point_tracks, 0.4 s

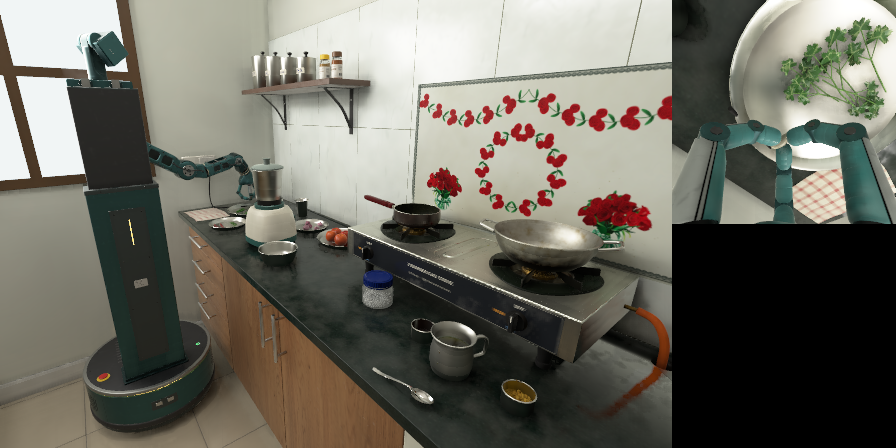R -483 -132 1935, 0 95 30, -56 25 -79, 9, tips 0 -13 135, 11 6 135, -12 7 136. Base. Camera 503, 0 -95 -30
0: (246.4, 177.8, 1.899)
1: (250.1, 198.7, 1.947)
2: (246.2, 199.8, 1.924)
3: (0.000, -0.013, 0.135)
4: (0.011, 0.006, 0.135)
5: (-0.012, 0.007, 0.136)
base: (0.000, 0.000, 0.000)

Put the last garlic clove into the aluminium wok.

0: (246.4, 177.5, 1.898)
1: (249.4, 198.6, 1.942)
2: (246.7, 199.3, 1.926)
3: (0.000, -0.009, 0.133)
4: (0.007, 0.004, 0.132)
5: (-0.005, 0.003, 0.131)
